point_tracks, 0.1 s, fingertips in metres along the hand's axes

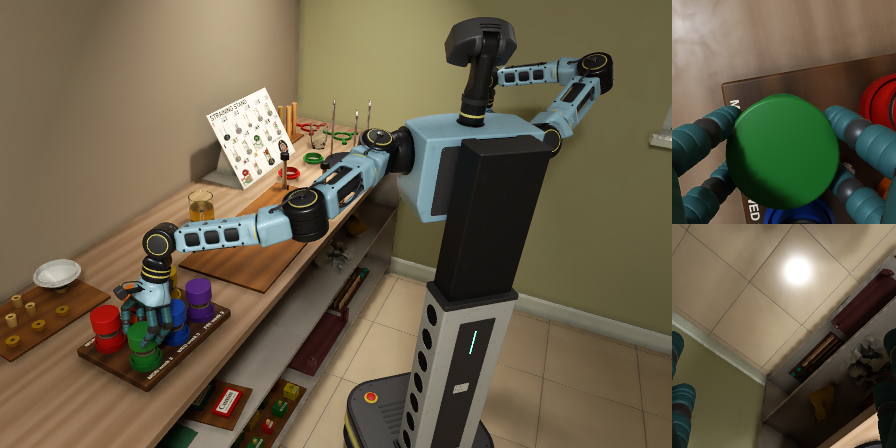R 466 -267 1749, -6 86 51, -95 11 -29, 112, tips 19 -66 131, 19 66 131, -19 66 131, -19 -66 131. L -424 240 1146, -28 93 23, -79 -36 50, 44, tips 19 29 130, 19 -31 131, -19 -32 131, -19 31 131. Base. Camera 927, 6 -86 -51
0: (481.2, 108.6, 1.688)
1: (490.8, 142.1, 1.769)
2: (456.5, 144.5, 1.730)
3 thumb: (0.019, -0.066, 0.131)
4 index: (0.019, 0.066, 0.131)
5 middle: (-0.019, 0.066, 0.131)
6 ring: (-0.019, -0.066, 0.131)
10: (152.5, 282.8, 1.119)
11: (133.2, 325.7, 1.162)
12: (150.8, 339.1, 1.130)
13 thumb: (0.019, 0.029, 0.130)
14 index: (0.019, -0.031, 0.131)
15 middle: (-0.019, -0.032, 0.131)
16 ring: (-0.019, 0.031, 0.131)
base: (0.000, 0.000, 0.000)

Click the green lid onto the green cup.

0: (480.4, 108.3, 1.686)
1: (490.1, 141.8, 1.767)
2: (455.7, 144.3, 1.729)
10: (151.7, 277.9, 1.113)
11: (132.3, 321.0, 1.158)
12: (150.5, 334.7, 1.125)
13 thumb: (0.019, 0.032, 0.130)
14 index: (0.019, -0.033, 0.130)
15 middle: (-0.019, -0.034, 0.131)
16 ring: (-0.019, 0.033, 0.131)
